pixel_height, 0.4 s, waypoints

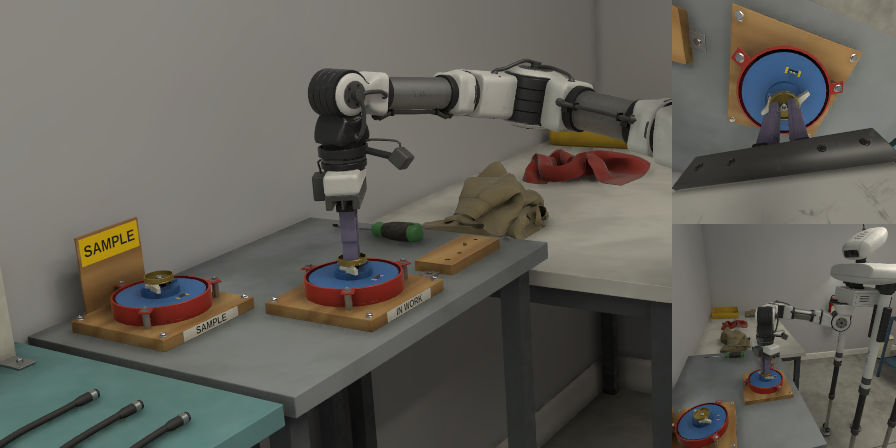R -18 449 1516, 0 100 0, -11 0 -99, 12. Base. Camera 526, -2 26 97, 100 9 0

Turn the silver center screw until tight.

R350249078500434499495 B500500500
